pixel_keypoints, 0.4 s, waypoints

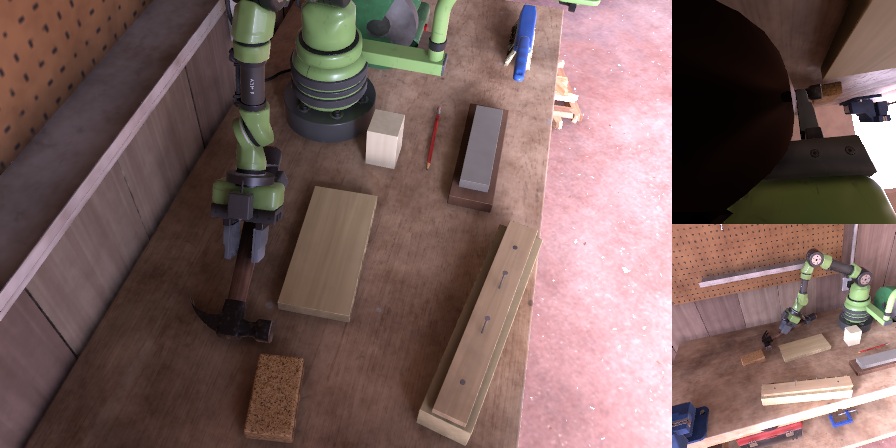R -136 39 902, -10 97 23, 98 13 -13, 30. Camera 796, 0 -62 -78

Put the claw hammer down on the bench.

R417445536405557532418560536
